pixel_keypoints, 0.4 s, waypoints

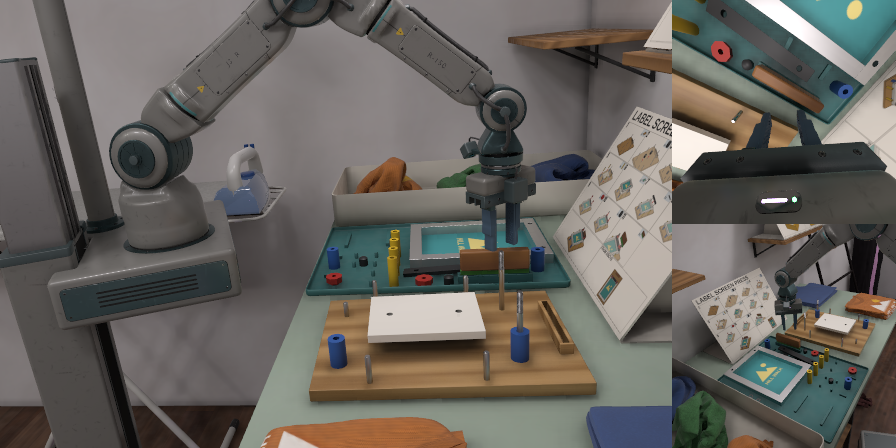R 282 27 968, 10 94 32, 88 -23 41, 36. Base. Camera 1256, -10 -94 -32

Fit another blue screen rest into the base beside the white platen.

R699408560686510561710499557 B500500500
